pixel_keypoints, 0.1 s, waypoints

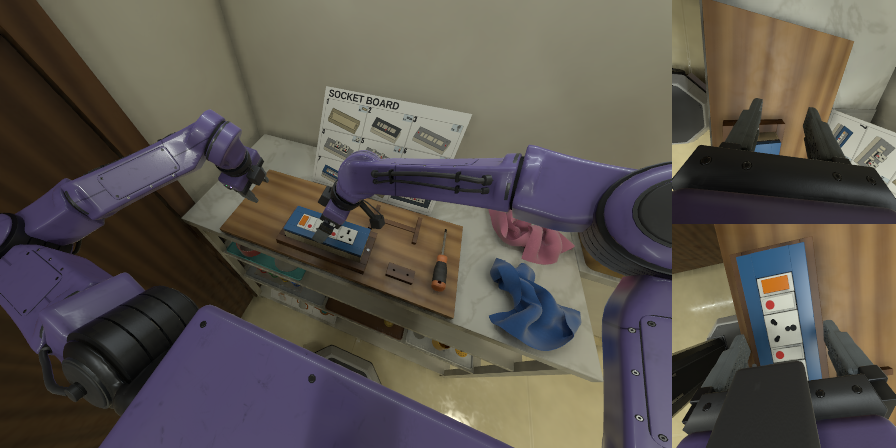R -24 -4 589, -34 42 85, 38 -76 52, 94. L -210 -96 601, 2 26 96, 38 -90 24, 52. Base. Head 22 55. Camera 587, 0 -57 -82

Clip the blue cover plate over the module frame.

R543458353514525401530465389 L401410497427428498415462498 E501499
